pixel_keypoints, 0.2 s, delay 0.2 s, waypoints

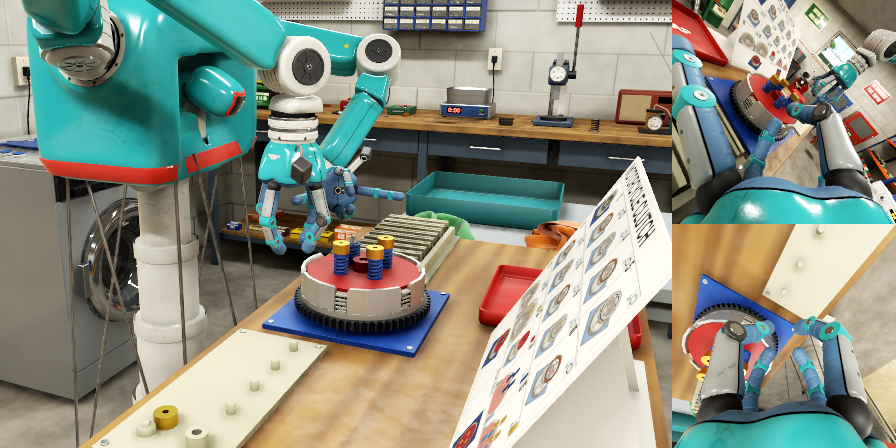R -55 20 805, -2 96 27, -82 -18 55, 34, tips 0 -23 123, 23 0 123, 0 24 123, -24 0 123. L 24 -41 1096, 26 26 -93, 3 -96 -26, 12, tips 0 13 123, 96 0 109, 0 -13 123, -93 0 111. Base. Camera 1242, 2 -96 -28

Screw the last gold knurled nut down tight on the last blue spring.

R420403425444552451399554406t500501500i500500500m500500500r500500500 L495441500513451500512473499t500500500i500500500m500500500r498500498 B500500500
